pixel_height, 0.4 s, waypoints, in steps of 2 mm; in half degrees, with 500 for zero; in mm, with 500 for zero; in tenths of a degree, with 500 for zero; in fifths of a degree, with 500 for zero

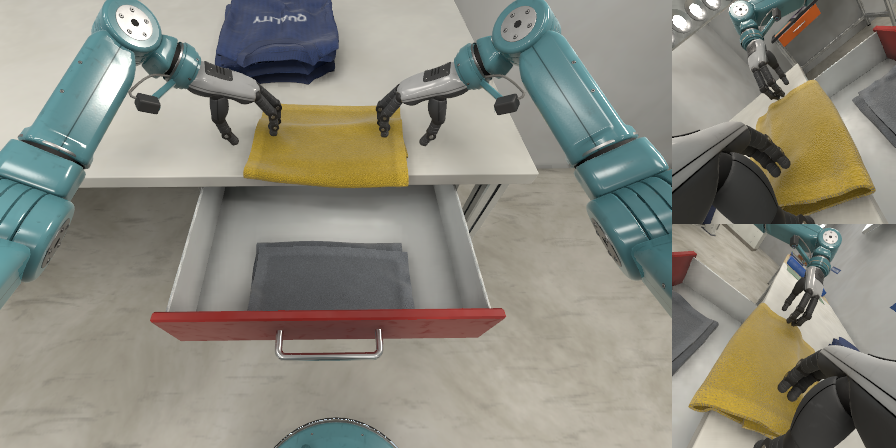R 126 393 462, -11 99 3, -96 -11 27, 57, tips 15 11 124, 21 83 125, 4 83 125. L -152 393 464, 10 99 3, -95 11 -28, 57, tips 15 -11 124, 21 -83 125, 4 -83 125. Base. Head 0 56. Camera 1239, 0 83 56, 100 0 0

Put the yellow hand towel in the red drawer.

R402143411500500500499t500500500i500500500m500500500 L254142411501500499499t500500500i500500500m500501500 B500500500 E500499
